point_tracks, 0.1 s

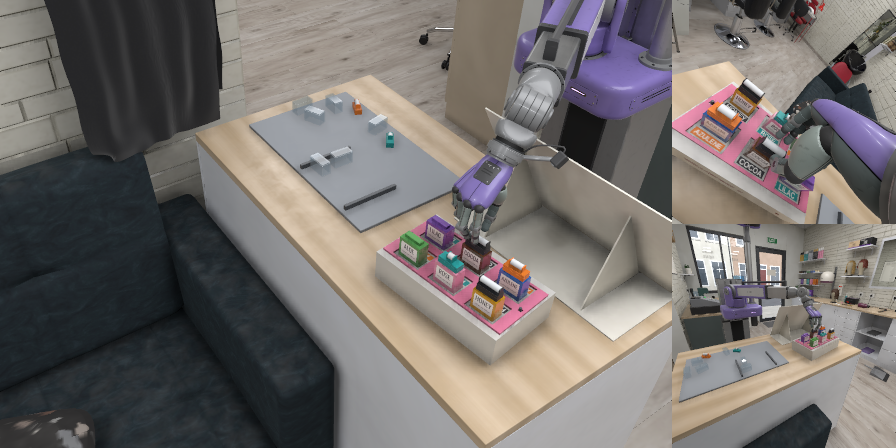R 257 12 1269, 0 75 66, -73 45 -51, 25, tips 15 28 122, 24 68 123, 6 68 123, -8 31 77, -18 32 69. Base. Camera 1869, 1 -76 -65
0: (487.3, 176.9, 1.189)
1: (485.3, 224.1, 1.280)
2: (469.6, 235.4, 1.257)
3: (0.015, 0.028, 0.122)
4: (0.024, 0.068, 0.123)
5: (0.006, 0.068, 0.123)
6: (-0.008, 0.031, 0.077)
7: (-0.018, 0.032, 0.069)
base: (0.000, 0.000, 0.000)

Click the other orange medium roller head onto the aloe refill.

0: (480.3, 155.7, 1.200)
1: (480.7, 204.2, 1.291)
2: (461.1, 214.6, 1.268)
3: (0.015, 0.025, 0.121)
4: (0.024, 0.070, 0.123)
5: (0.006, 0.069, 0.123)
6: (-0.008, 0.031, 0.078)
7: (-0.018, 0.032, 0.070)
